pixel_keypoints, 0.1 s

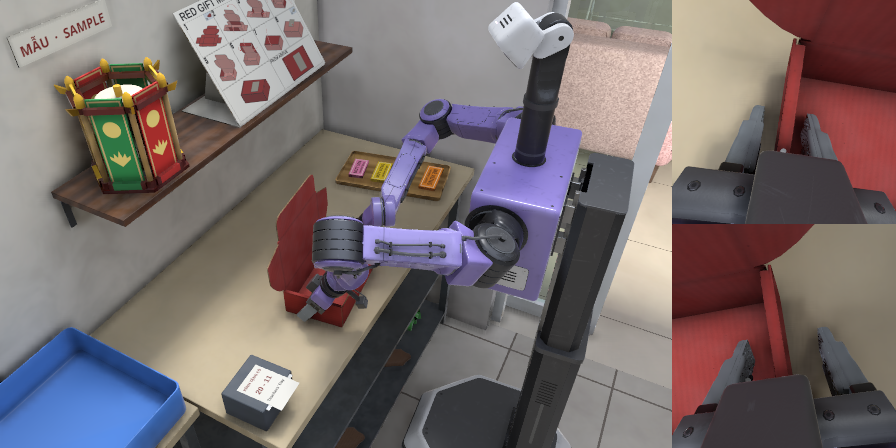R 20 73 1676, -49 50 71, 38 -61 69, 68. L -73 219 1508, -49 54 68, 39 -56 73, 41. Base. Camera 1947, -3 -78 -63

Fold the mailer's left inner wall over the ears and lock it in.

R535485478508535478520507479 L500575476483598478473623478
